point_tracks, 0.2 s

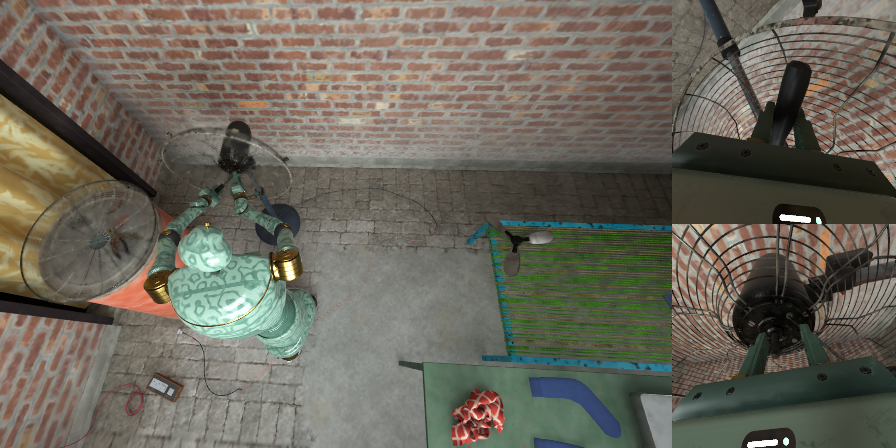R -545 -263 1619, -27 -89 37, 6 37 93, 44. L -704 -210 1769, 24 -57 79, -65 -70 -31, 27. Base. Camera 2359, -4 -40 -91
0: (239.1, 193.8, 1.575)
1: (233.7, 172.1, 1.589)
2: (238.1, 178.1, 1.649)
10: (206.1, 198.1, 1.674)
11: (214.8, 185.2, 1.762)
12: (220.7, 191.0, 1.776)
base: (0.000, 0.000, 0.000)

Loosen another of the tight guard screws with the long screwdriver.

10: (207.6, 198.7, 1.682)
11: (218.2, 187.5, 1.773)
12: (220.8, 190.0, 1.779)
